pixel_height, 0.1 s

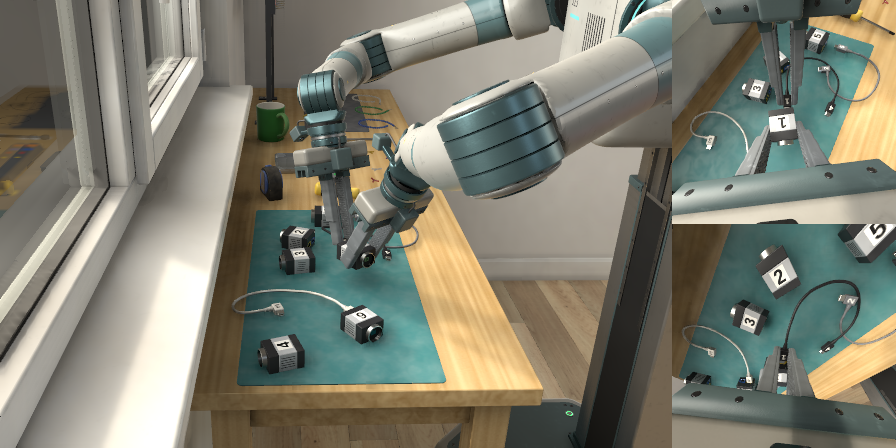R 29 548 1125, 18 94 -29, 84 1 54, 14. L 58 553 1067, -31 87 39, 78 0 63, 44. Base. Camera 611, 1 42 91, 100 -3 0

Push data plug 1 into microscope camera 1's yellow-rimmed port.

R344236064500495499486 L357253059501505501490 B500500500
